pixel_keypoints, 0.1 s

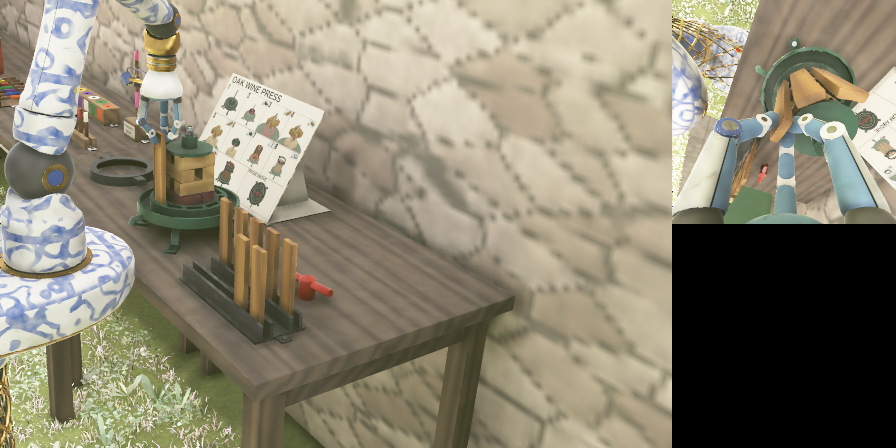R -376 -187 1752, -8 92 38, 80 -17 58, 5, tips 0 -14 146, 5 7 143, -5 7 143. Base. Camera 764, 8 -92 -39

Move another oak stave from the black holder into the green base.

R326291501316375497337371505t500531479i472480472m528479472 B500500500
